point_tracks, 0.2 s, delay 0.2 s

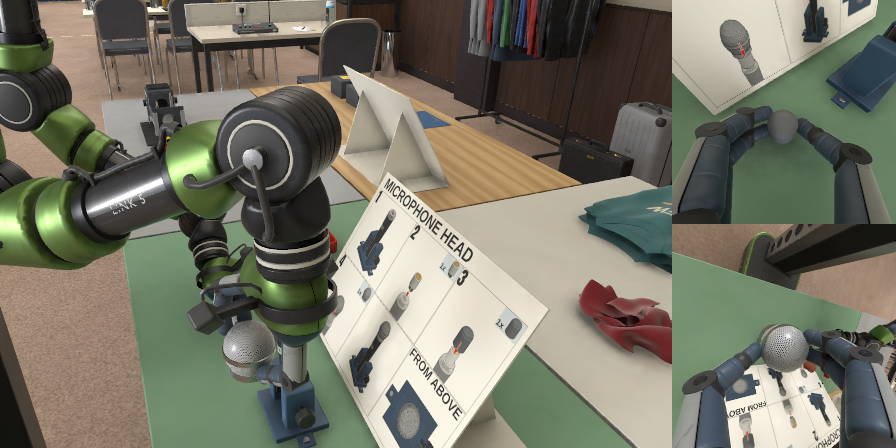R -84 119 551, -37 56 74, -55 -78 31, 43, tips 0 -32 144, 12 28 146, -12 29 146. L -109 173 952, 70 71 6, -40 46 -80, 24, tips 0 20 145, 12 -21 146, -12 -21 147. Base. Camera 632, 1 -89 -46
0: (287.2, 286.5, 0.462)
1: (266.0, 370.9, 0.542)
2: (234.3, 317.0, 0.561)
3: (0.000, -0.032, 0.144)
4: (0.012, 0.028, 0.146)
5: (-0.012, 0.029, 0.146)
10: (221.1, 275.0, 0.945)
11: (264.8, 332.2, 0.934)
12: (277.4, 316.7, 0.969)
13: (0.000, 0.020, 0.145)
14: (0.012, -0.021, 0.146)
15: (-0.012, -0.021, 0.147)
base: (0.000, 0.000, 0.000)

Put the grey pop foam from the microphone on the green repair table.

0: (287.5, 286.5, 0.462)
1: (262.4, 364.4, 0.544)
2: (238.0, 323.0, 0.559)
3: (0.000, -0.004, 0.135)
4: (0.012, 0.008, 0.139)
5: (-0.012, 0.008, 0.140)
10: (221.5, 279.3, 0.949)
11: (264.3, 337.2, 0.937)
12: (278.2, 319.9, 0.976)
13: (0.000, 0.024, 0.145)
14: (0.012, -0.024, 0.146)
15: (-0.012, -0.024, 0.147)
